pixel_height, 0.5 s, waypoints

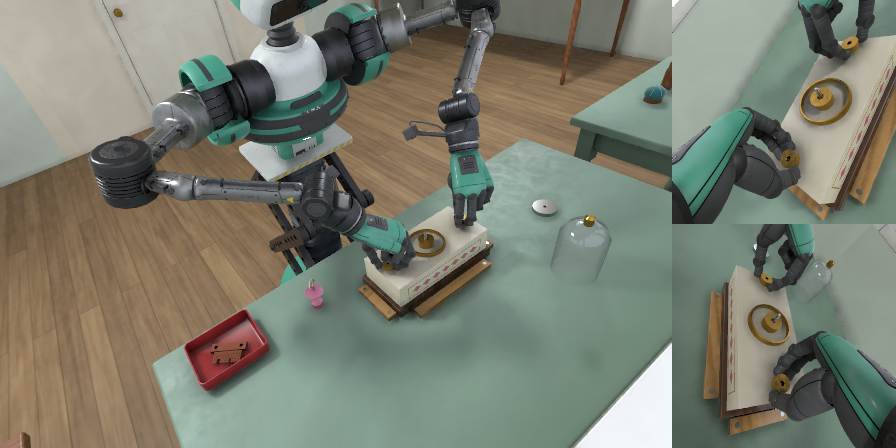R 8 584 555, -1 100 0, 100 1 3, 18, tips 16 29 124, 24 62 125, 5 63 125, -10 43 56, -22 41 51. L 174 583 663, 0 100 0, -2 0 100, 17, tips 17 -28 124, 25 -62 126, 5 -58 125, -10 -43 56, -22 -42 51. Base. Camera 674, -11 64 76, 99 16 0

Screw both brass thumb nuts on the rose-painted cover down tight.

R384254111500502500537t500481500i500522500m501520500r500497505l501498506 L462208110500499500536t498518500i499479499m501477500r500504504l501503504 B500500500
